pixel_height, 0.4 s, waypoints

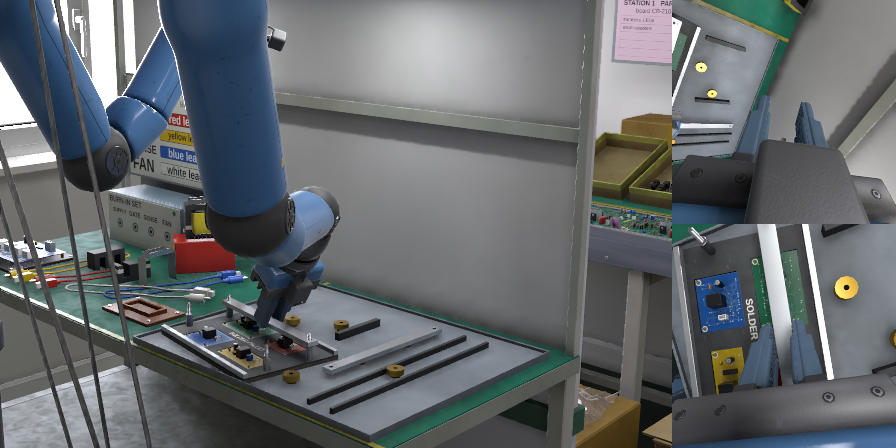R -101 521 1515, -32 84 44, 81 0 59, 18. L -131 227 1683, 30 87 40, 41 -50 76, 29. Base. Camera 572, 0 24 97, 100 0 0

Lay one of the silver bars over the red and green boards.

R269315050500500500492 L256113345 B500500500
